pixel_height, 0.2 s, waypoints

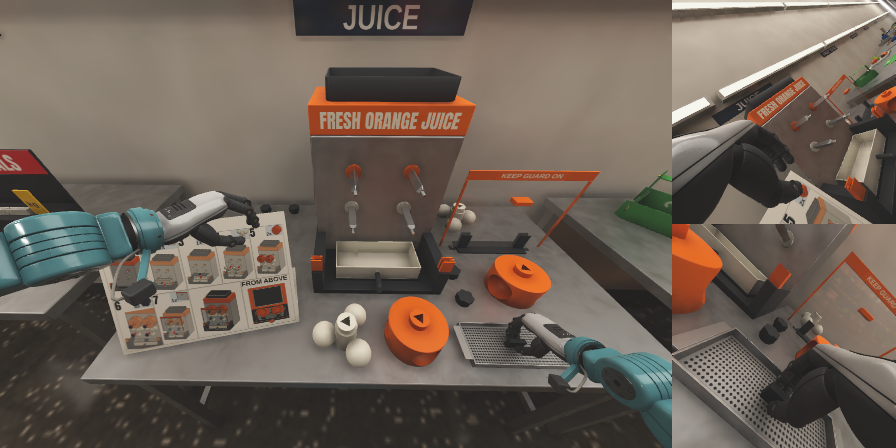R 441 572 245, 0 99 14, 2 -14 99, 11, tips 15 32 124, 24 58 126, 7 58 125. L -174 283 326, 36 82 45, -51 57 -64, 24, tips 15 -27 125, 24 -66 125, 7 -66 125. Base. Head 1 39. Camera 595, 0 63 77, 100 0 0

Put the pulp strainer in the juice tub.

R516341022500500500489t501512497i499497498m499497498 L244230312500500500499t500500500i500501501m500500500 B500500500
